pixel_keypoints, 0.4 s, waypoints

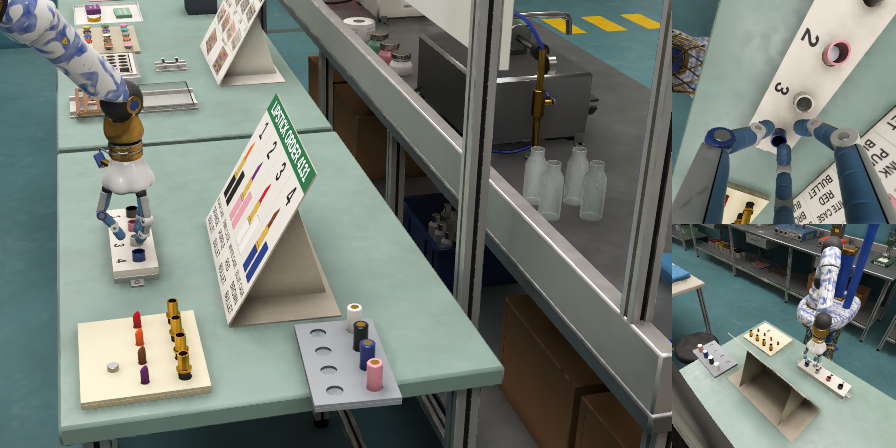R -372 14 1868, -1 90 43, 97 -10 22, 26, tips 0 -21 146, 19 10 146, -18 11 147. Base. Camera 883, 0 -90 -43

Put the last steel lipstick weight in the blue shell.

R282478414272577415303572417t500500500i500500500m500500500 B500500500
